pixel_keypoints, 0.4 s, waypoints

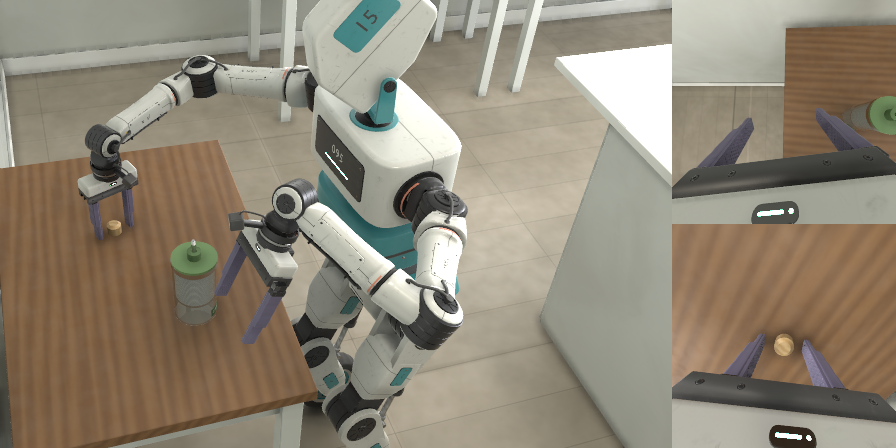R -538 7 2048, -8 74 67, -75 39 -53, 70. L -182 161 1537, -44 78 44, -47 -62 63, 116. Base. Camera 2244, 8 -74 -66

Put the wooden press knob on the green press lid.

R274446500288496495269509505 L426555500 B500500500
